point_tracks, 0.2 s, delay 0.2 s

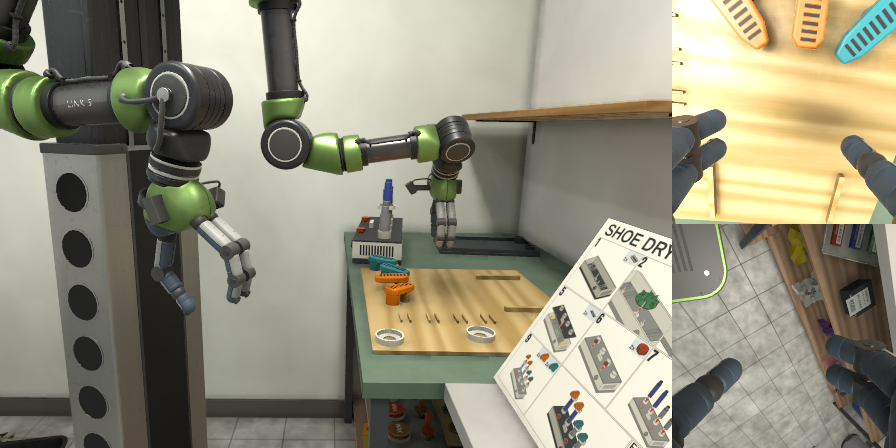R -152 87 575, 34 94 7, 88 -29 -37, 60, tips 0 -39 145, 12 38 146, -12 38 146. L 238 29 1086, -2 98 22, -1 -22 98, 82, tips 0 50 145, 12 -49 147, -12 -49 147. Base. Camera 396, 1 -98 -21
0: (175.2, 201.5, 0.567)
1: (185.7, 301.2, 0.590)
2: (236.7, 286.2, 0.560)
3: (0.000, -0.039, 0.145)
4: (0.012, 0.038, 0.146)
5: (-0.012, 0.038, 0.146)
10: (441.8, 183.8, 1.060)
11: (433.5, 230.2, 1.136)
12: (443.3, 241.1, 1.036)
13: (0.000, 0.050, 0.145)
14: (0.012, -0.049, 0.147)
15: (-0.012, -0.049, 0.147)
base: (0.000, 0.000, 0.000)

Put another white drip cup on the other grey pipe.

0: (175.3, 201.5, 0.567)
1: (185.7, 301.2, 0.590)
2: (236.9, 286.1, 0.560)
3: (0.000, -0.040, 0.145)
4: (0.012, 0.037, 0.146)
5: (-0.012, 0.037, 0.146)
10: (462.6, 207.0, 0.953)
11: (453.4, 256.8, 1.028)
12: (463.9, 271.4, 0.928)
15: (-0.012, -0.050, 0.147)
